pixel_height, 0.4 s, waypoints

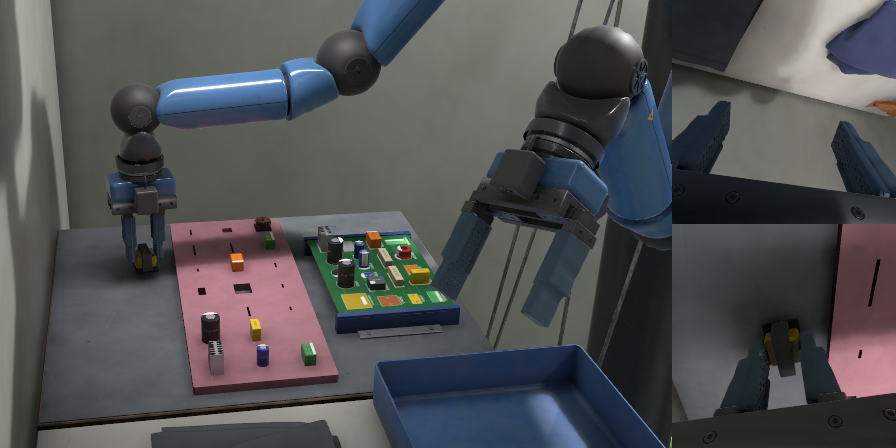R -270 658 1354, 0 100 0, 93 0 36, 30. L 143 386 729, -43 73 -53, 60 -20 -77, 94. Base. Camera 700, 1 41 91, 100 -3 0

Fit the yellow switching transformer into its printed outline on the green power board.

R191226096500504500496 L492292315500500500500
